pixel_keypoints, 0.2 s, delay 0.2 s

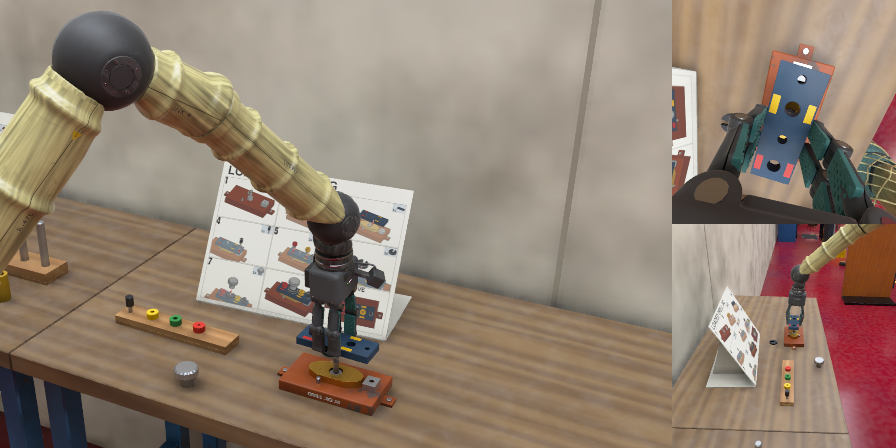R -2 194 1435, 1 88 47, -45 42 -79, 50. Base. Camera 875, 2 -91 -41

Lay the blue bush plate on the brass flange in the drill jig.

R502587497510660495495689500 B500500500
